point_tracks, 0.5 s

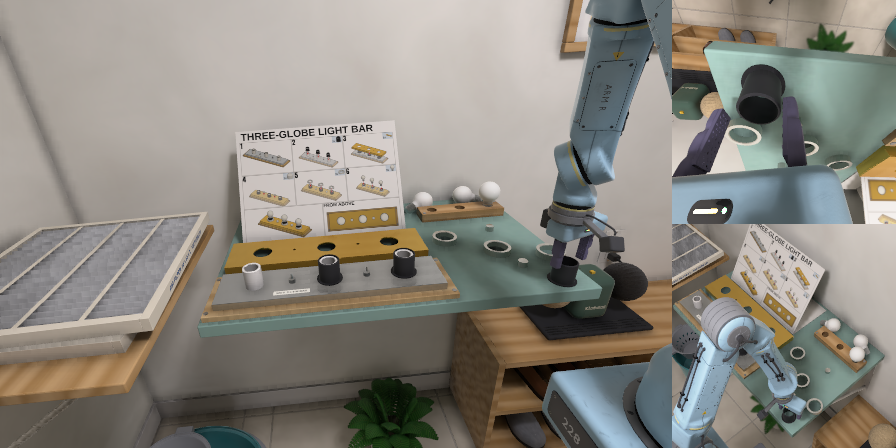R 426 70 672, 6 90 44, -93 21 -31, 58. Camera 432, -6 -90 -43
0: (572.5, 201.6, 0.620)
1: (572.1, 254.8, 0.684)
2: (542.3, 264.6, 0.660)

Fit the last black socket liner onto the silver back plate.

0: (571.4, 212.9, 0.630)
1: (569.2, 264.8, 0.693)
2: (543.5, 273.5, 0.672)
